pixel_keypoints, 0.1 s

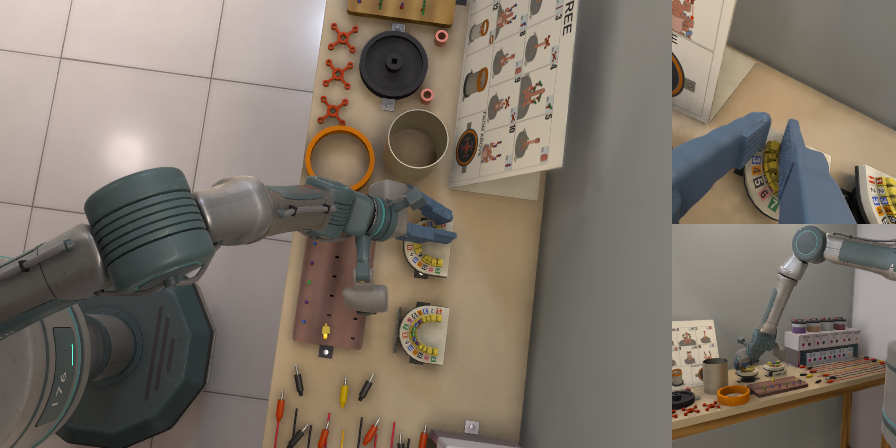R 179 15 1244, 80 16 58, -2 97 -25, 15. Base. Camera 1301, 1 -13 -99

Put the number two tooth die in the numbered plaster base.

R552494496 B500500500
